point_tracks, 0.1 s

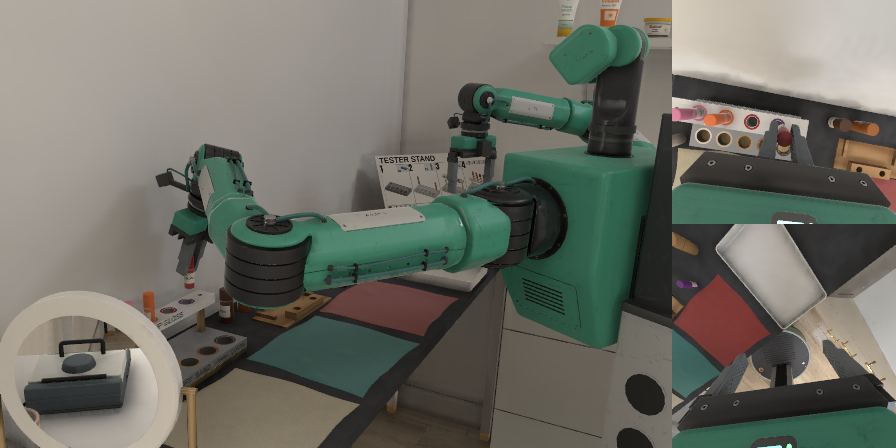R 327 -94 1547, -3 97 26, 83 -12 55, 110. L -278 79 1190, -34 86 39, 45 -21 87, 18. Base. Camera 567, 3 -97 -26
0: (473.2, 135.1, 1.516)
1: (449.6, 186.8, 1.511)
2: (487.5, 182.1, 1.583)
10: (203.4, 209.7, 1.144)
11: (193.2, 262.3, 1.207)
12: (180.1, 267.8, 1.174)
base: (0.000, 0.000, 0.000)

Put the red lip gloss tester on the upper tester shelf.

0: (473.2, 135.2, 1.516)
1: (449.5, 186.8, 1.511)
2: (487.5, 182.1, 1.583)
10: (190.9, 214.4, 1.115)
11: (177.8, 269.5, 1.169)
12: (170.5, 272.6, 1.152)
